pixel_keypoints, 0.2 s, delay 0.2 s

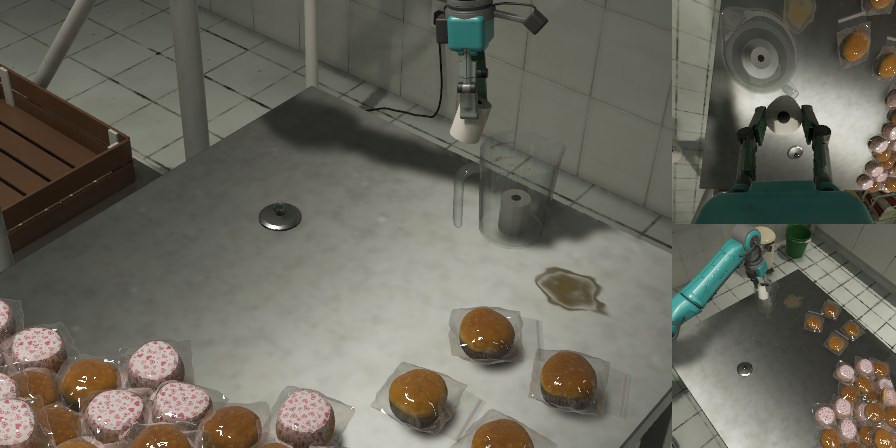R 198 -173 1597, 8 91 41, -34 41 -85, 44. Camera 1093, 0 -78 -63

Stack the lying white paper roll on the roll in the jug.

R661212496685317493670341504
